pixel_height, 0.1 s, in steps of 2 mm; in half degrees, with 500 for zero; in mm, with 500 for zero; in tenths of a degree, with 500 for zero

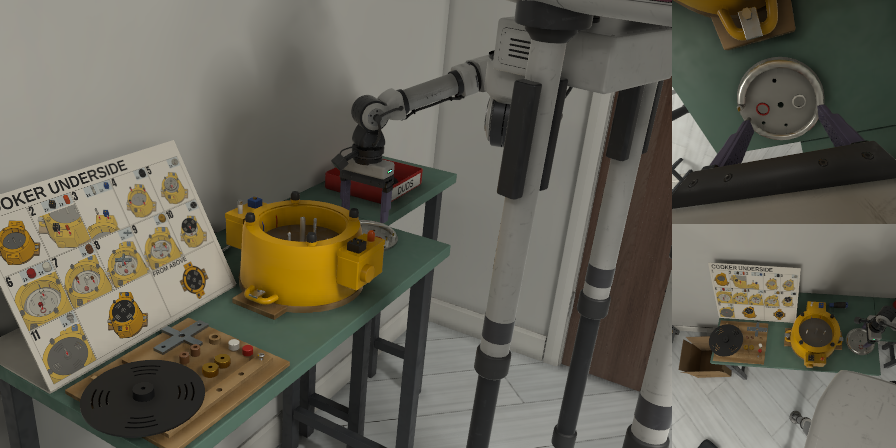R 89 623 1479, 0 100 0, -83 0 56, 90. Base. Camera 1447, 2 41 91, 100 -4 0

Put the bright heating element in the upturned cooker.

R363213410500500500500 B500500500
